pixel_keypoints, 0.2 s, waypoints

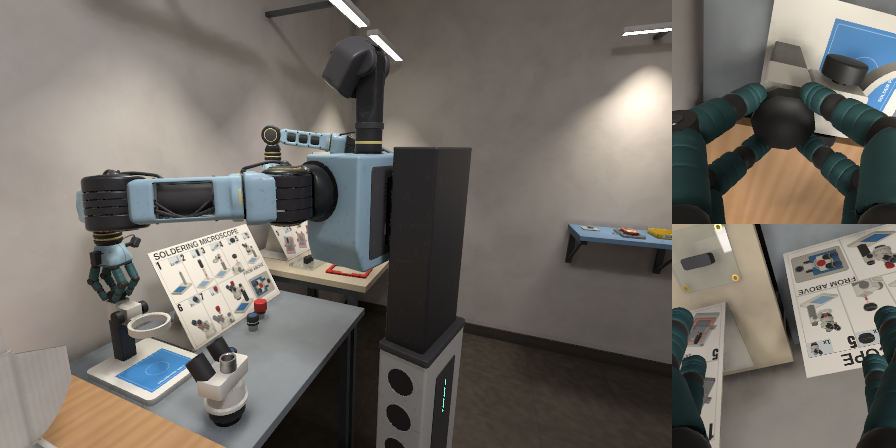R -225 -96 1228, -1 97 22, -63 17 -76, 112, tips 19 -66 131, 19 66 131, -19 66 131, -19 -66 131. L -553 175 847, -2 97 23, 98 7 -20, 19, tips 20 17 129, 19 -19 130, -19 -15 129, -19 16 130. Base. Camera 559, 1 -97 -22

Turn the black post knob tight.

R437410500451457500423463500 L275533500283603495280598504t499478489i501536479m501530483r501469482 B501499500
